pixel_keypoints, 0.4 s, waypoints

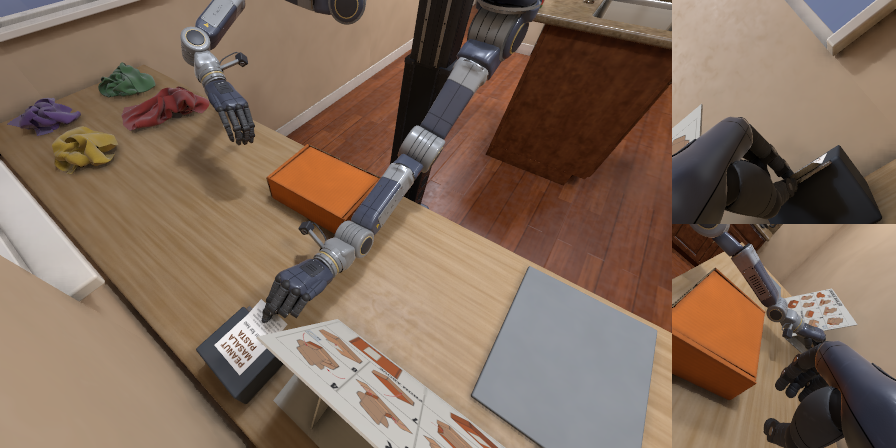R -241 -229 789, 10 84 54, 66 35 -67, 31, tips 15 24 125, 21 70 126, 4 70 125, -13 71 122, -28 72 109. L -126 175 570, -55 83 2, 36 21 91, 0, tips 16 -42 123, 17 -52 126, 6 -44 69, -10 -40 61, -21 -40 55. Base. Camera 638, -2 -61 -79

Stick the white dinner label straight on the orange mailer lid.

R395295500t500500500i500500500m500500500r500500500l500501500 L469549492438628494432629494t506466479i510541472m500500497r500499496l500500498 B500500500
